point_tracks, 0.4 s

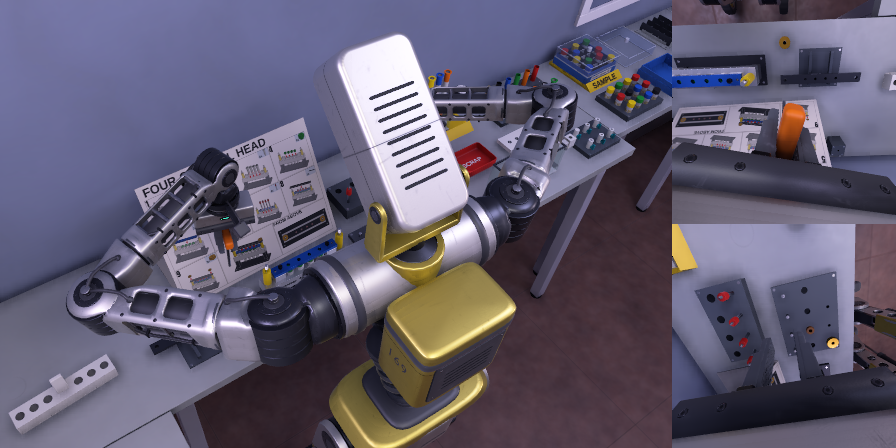R 151 -120 1481, -3 65 76, 56 64 -53, 26. L -215 41 1237, -4 65 76, -95 22 -24, 15. Base. Camera 1216, 3 -65 -76
0: (404.0, 134.3, 1.389)
1: (392.4, 166.7, 1.493)
2: (404.3, 178.3, 1.468)
10: (220.4, 203.0, 1.146)
11: (217.7, 245.9, 1.233)
12: (235.2, 241.8, 1.241)
base: (0.000, 0.000, 0.000)

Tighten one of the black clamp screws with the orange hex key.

0: (404.1, 134.2, 1.389)
1: (392.4, 166.7, 1.493)
2: (404.3, 178.3, 1.468)
10: (265.6, 192.1, 1.166)
11: (266.1, 236.5, 1.251)
12: (271.2, 229.8, 1.263)
